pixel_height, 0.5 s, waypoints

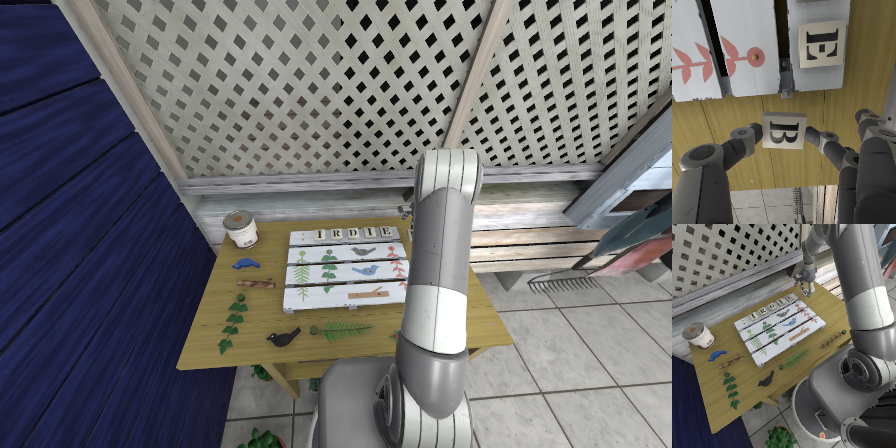R 339 713 646, 0 100 0, 7 0 100, 53, tips 0 -39 176, 30 101 174, 0 37 178, -30 95 177. Base. Camera 811, 0 71 70, 100 0 0

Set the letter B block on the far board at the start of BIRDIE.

R372231097499495500485t500510498i500500500m500485497r500500500 B500500500
